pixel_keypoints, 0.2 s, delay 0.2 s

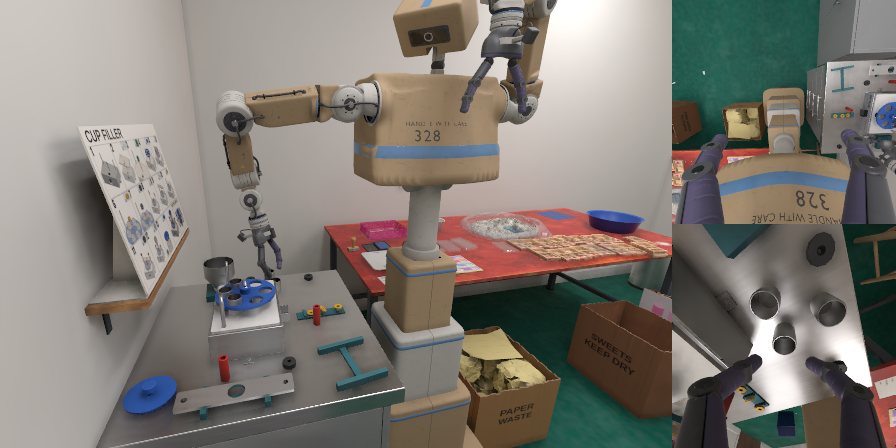R -200 145 1060, 25 94 22, 27 -29 92, 50, tips 0 -33 146, 0 33 147. L 350 -259 727, 0 95 30, -97 8 -24, 126, tips 0 75 146, 0 -74 147. Base. Camera 1409, 0 -95 -30

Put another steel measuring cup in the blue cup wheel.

R427527508433586504443570512t500500500i500500500 L665233500
